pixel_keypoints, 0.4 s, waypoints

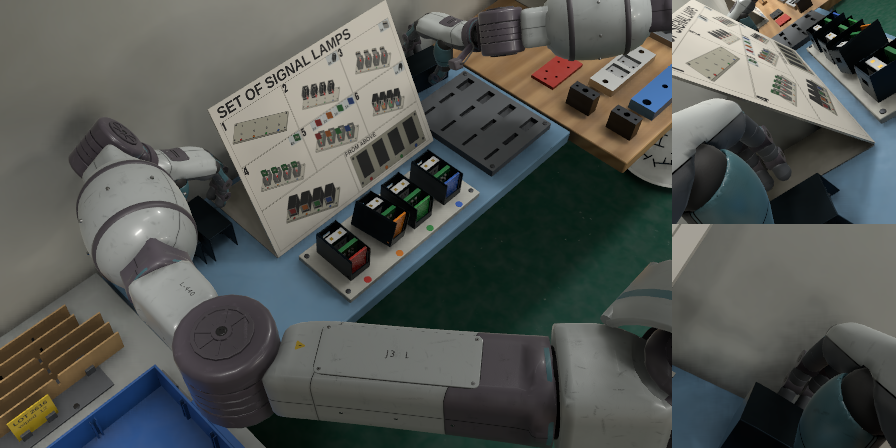R 185 -341 1706, -17 43 89, -57 -78 26, 54, tips 22 20 153, 30 95 155, 6 94 155. L -236 -26 1399, 2 60 80, -70 58 -41, 56, tips 21 -20 153, 30 -96 155, 5 -96 155. Base. Camera 1173, 0 -62 -78

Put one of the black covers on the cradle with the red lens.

R602205500594274501578245499t500516497i500490498m500494498 L353408500347496499382457501t500500500i500500500m500500500 B500500500
